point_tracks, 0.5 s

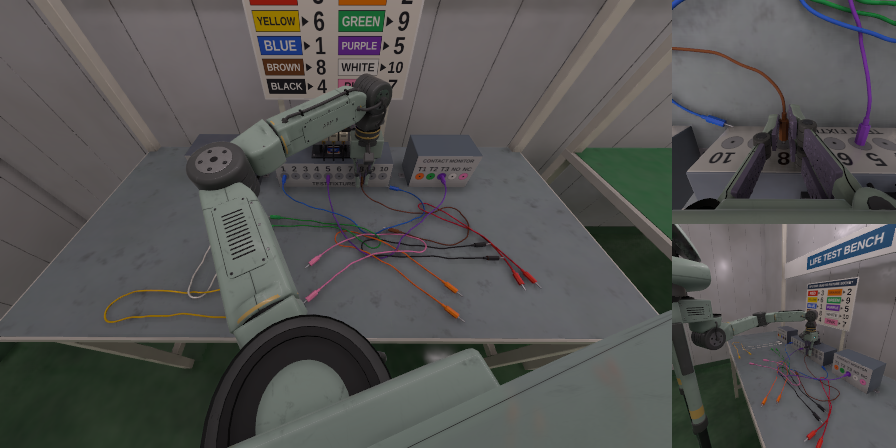R 81 -139 697, 0 62 78, -100 0 0, 11. Base. Head -18 52. Camera 527, 0 -62 -79
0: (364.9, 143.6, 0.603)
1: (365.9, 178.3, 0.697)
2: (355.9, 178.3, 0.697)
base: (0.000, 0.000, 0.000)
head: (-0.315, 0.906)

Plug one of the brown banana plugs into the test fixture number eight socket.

0: (364.4, 140.7, 0.613)
1: (363.8, 175.0, 0.707)
2: (357.3, 175.0, 0.707)
